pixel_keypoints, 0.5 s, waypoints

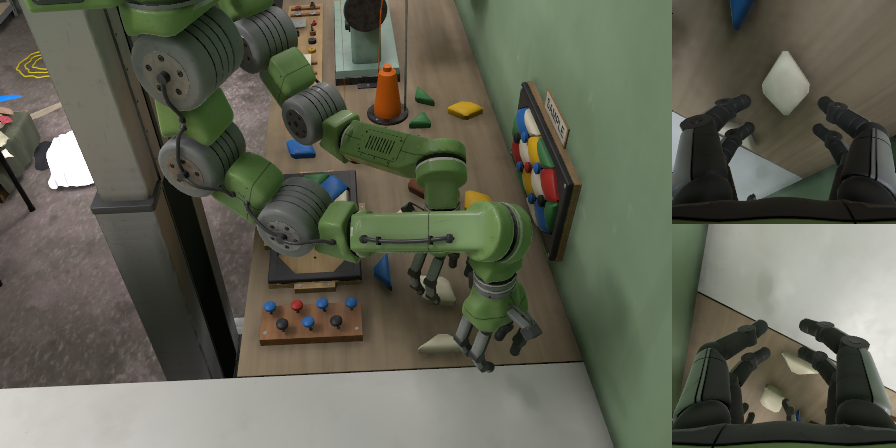R 251 198 994, 16 75 65, -86 43 -28, 34, tips 18 -25 147, 18 25 147, -18 25 147, -18 -25 147. L 199 102 1152, 13 78 62, 74 -49 46, 74, tips 18 45 146, 18 -45 147, -18 -45 147, -18 45 147. Base. Camera 1704, -6 -73 -68

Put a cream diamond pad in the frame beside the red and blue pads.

R657609500671671501642698499t500500500i500501500m500499500r500500500 L604520518623571518590616515t500499500i500501500m500501500r500499500 B500500500
